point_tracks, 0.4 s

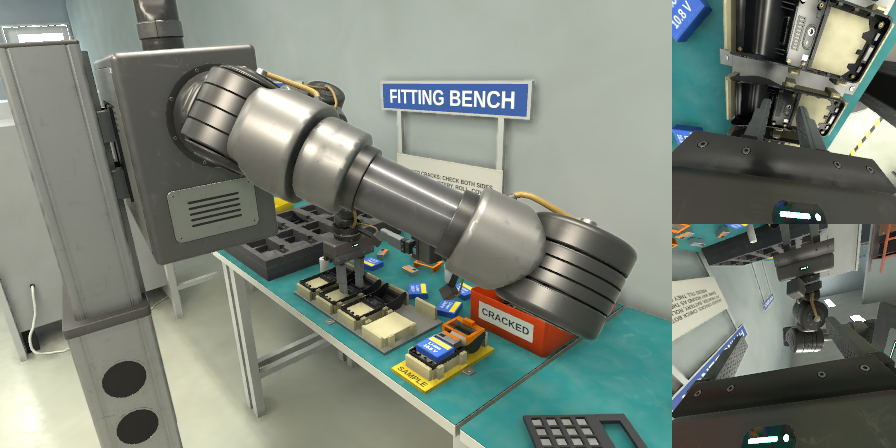R 149 8 941, -48 -26 84, -87 23 -43, 110. L 36 142 1105, 7 94 34, -81 25 -53, 37. Base. Camera 553, -8 -94 -34
0: (451.6, 244.7, 0.841)
1: (435.5, 219.3, 0.969)
2: (382.9, 234.7, 0.913)
10: (347.1, 235.8, 1.064)
11: (340.7, 287.6, 1.090)
12: (359.8, 279.8, 1.120)
base: (0.000, 0.000, 0.000)

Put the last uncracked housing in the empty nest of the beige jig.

0: (451.7, 244.8, 0.841)
1: (435.5, 219.3, 0.969)
2: (383.0, 234.7, 0.913)
10: (339.9, 214.3, 1.084)
11: (334.7, 266.0, 1.107)
12: (352.0, 258.2, 1.141)
